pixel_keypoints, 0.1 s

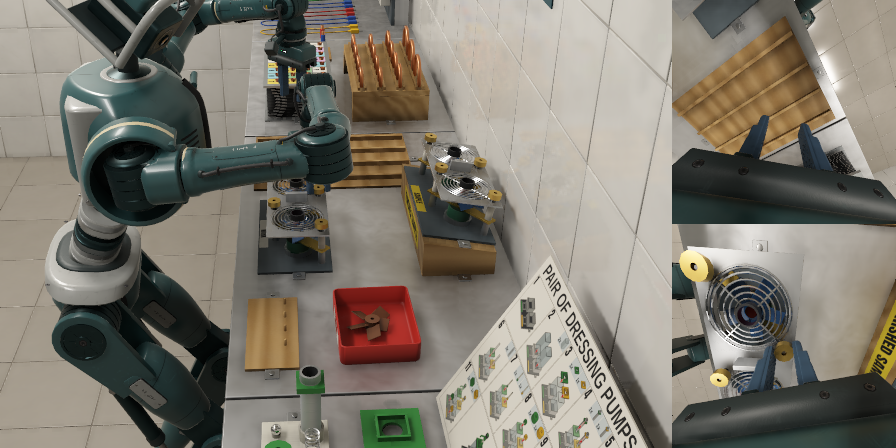R -36 -77 1793, 0 87 49, 94 -17 29, 25. L -100 -301 2023, 0 86 51, -75 -34 57, 42. Base. Camera 942, 0 -86 -51

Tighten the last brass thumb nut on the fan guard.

R481361501477442505487443496 L455229500
